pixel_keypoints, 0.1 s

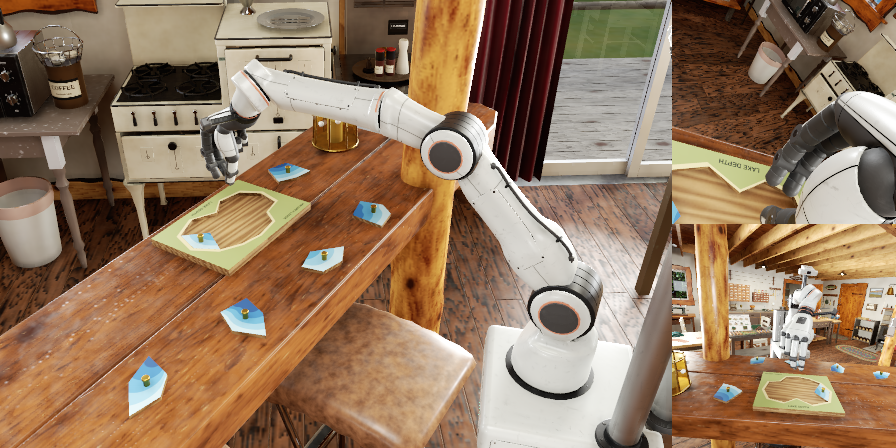R -257 -117 1537, -1 82 58, -62 -46 64, 20, tips 21 46 176, 33 86 178, 9 87 178, -14 57 91, -30 55 83. Base. Camera 895, 0 -83 -55

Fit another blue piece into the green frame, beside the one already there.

R399334527408407524397396527t500500500i500500500m500499500r500501502l500500500 B500500500
